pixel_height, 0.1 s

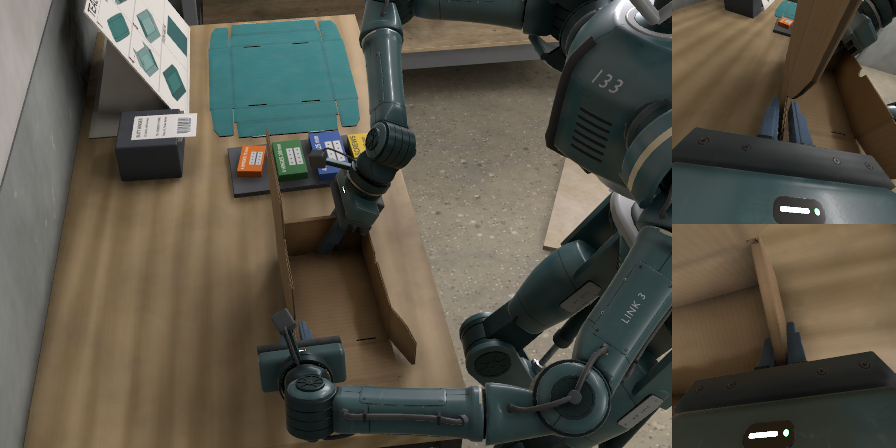R -32 952 1092, -49 87 -7, -15 0 99, 9. L -73 924 869, -15 35 93, 99 -1 16, 14. Base. Camera 970, -1 64 77, 100 2 0

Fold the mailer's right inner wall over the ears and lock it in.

R324246009502498500491 L296354048492499499501 B500500500
